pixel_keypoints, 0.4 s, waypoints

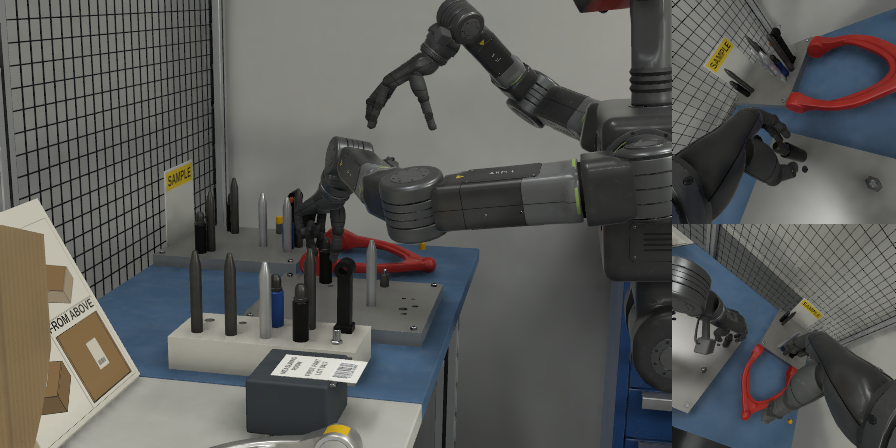R 126 -194 1900, 0 97 23, -97 -6 22, 96, tips 15 -12 123, 21 106 124, 4 106 125, -13 107 122, -28 104 102. L -19 52 1860, 0 97 23, 53 20 -83, 39, tips 15 -20 124, 24 -74 126, 6 -73 125, -10 -41 64, -22 -40 58. Base. Camera 562, 0 -97 -23

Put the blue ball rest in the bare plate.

R565255500t500500500 L482393461489494462474486461t500500500i500501500m500501500r500500501l501500501 B500500500
